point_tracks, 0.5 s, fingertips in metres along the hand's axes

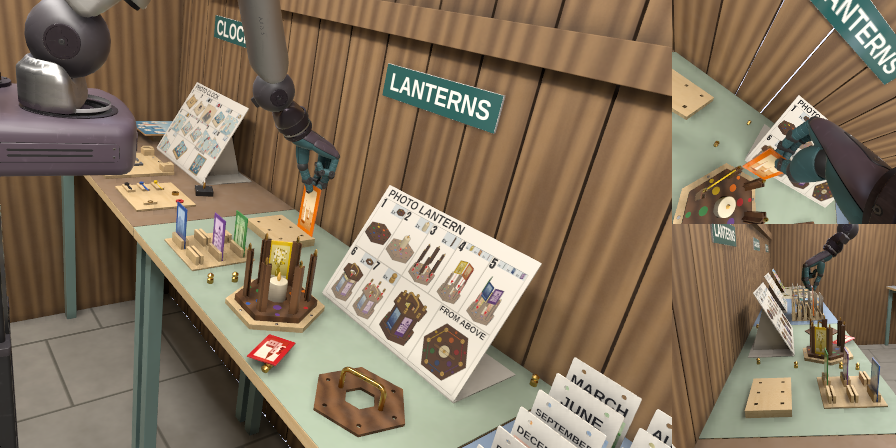R -50 -79 1168, -10 91 40, 81 -17 57, 0, tips 15 42 124, 23 54 125, 7 54 126, -10 41 62, -19 36 59. Base. Camera 646, 16 -92 -37
0: (315.8, 129.6, 1.120)
1: (307.1, 186.0, 1.163)
2: (315.0, 184.8, 1.174)
3 thumb: (0.015, 0.042, 0.124)
4 index: (0.023, 0.054, 0.125)
5 middle: (0.007, 0.054, 0.126)
6 ring: (-0.010, 0.041, 0.062)
7 little: (-0.019, 0.036, 0.059)
base: (0.000, 0.000, 0.000)

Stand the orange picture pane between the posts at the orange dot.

0: (317.3, 146.9, 1.129)
1: (308.8, 202.2, 1.172)
2: (316.6, 200.8, 1.184)
3 thumb: (0.018, 0.070, 0.110)
4 index: (0.021, 0.042, 0.119)
5 middle: (0.005, 0.042, 0.119)
6 ring: (-0.010, 0.041, 0.061)
7 little: (-0.018, 0.036, 0.059)
